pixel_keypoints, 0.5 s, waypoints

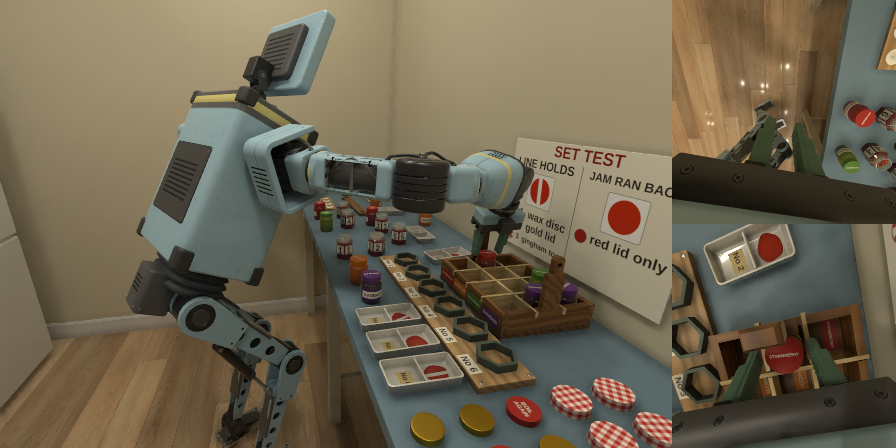R 398 67 925, -4 84 54, 98 -6 16, 55. L -270 -238 1446, 0 95 32, 100 0 -1, 22. Base. Camera 460, -1 -95 -32

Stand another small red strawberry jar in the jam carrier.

R653413507625477505655475507 L432368500439413500429412500 B500500500
